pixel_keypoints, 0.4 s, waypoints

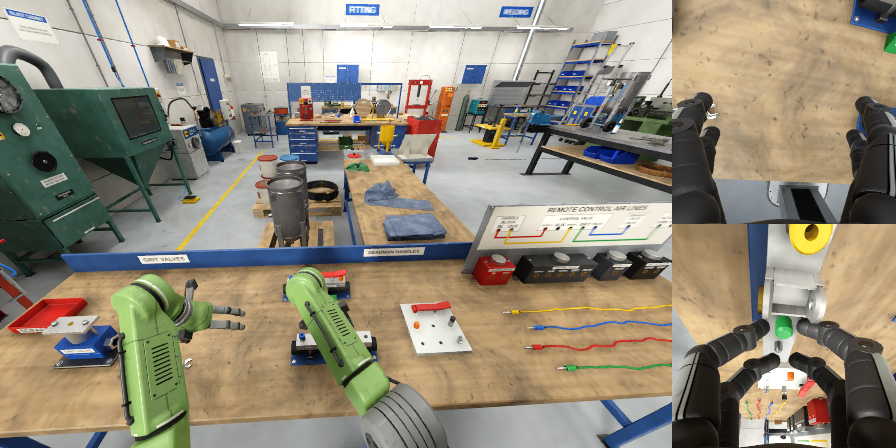R 32 328 680, 41 71 58, -22 -54 81, 24, tips 18 -20 147, 18 20 146, -18 12 144, -18 -12 144. L -339 286 627, 7 57 82, 98 -21 6, 126, tips 18 74 147, 18 -74 147, -18 -74 147, -18 74 147. Base. Camera 736, 0 -84 -54

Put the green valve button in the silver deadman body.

R507618492512661500508646487t500501500i500499501m500506502r500495502 L352636500 B500500500
